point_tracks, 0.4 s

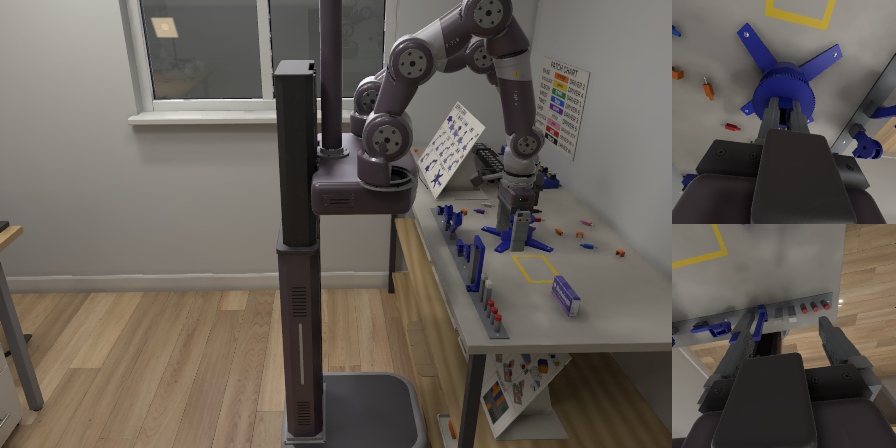R 396 26 1205, 0 91 42, 2 42 -91, 94. L 547 -36 1571, 1 91 42, -100 2 -2, 17. Base. Camera 725, -1 -91 -42
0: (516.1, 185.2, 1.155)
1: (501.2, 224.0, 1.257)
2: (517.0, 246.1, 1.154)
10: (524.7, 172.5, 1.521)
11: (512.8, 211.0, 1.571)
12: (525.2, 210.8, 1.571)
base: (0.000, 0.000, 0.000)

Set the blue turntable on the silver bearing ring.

0: (516.2, 185.3, 1.154)
1: (501.3, 224.1, 1.257)
2: (517.1, 246.2, 1.153)
10: (524.3, 176.2, 1.526)
11: (515.2, 214.4, 1.575)
12: (522.0, 214.3, 1.576)
